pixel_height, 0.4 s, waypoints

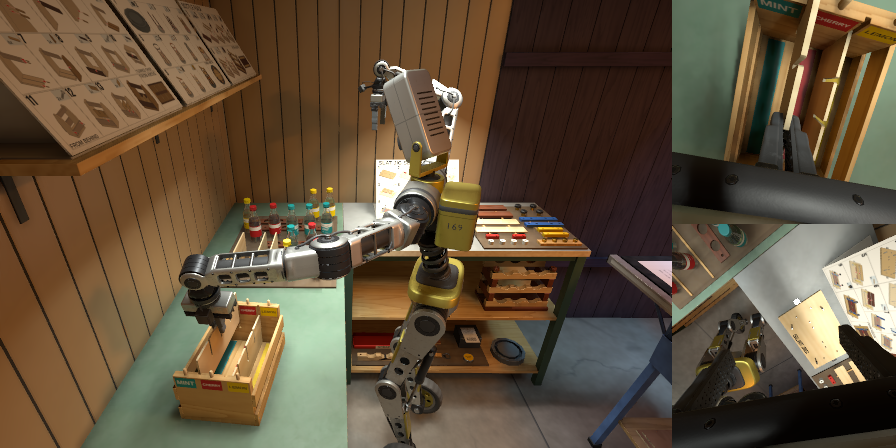R 173 317 1527, 0 100 0, 37 0 93, 110. L -296 652 714, 2 97 25, 99 0 -10, 5. Base. Camera 826, 0 45 89, 100 0 0

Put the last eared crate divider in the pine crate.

R378123509 L220336141500500500495
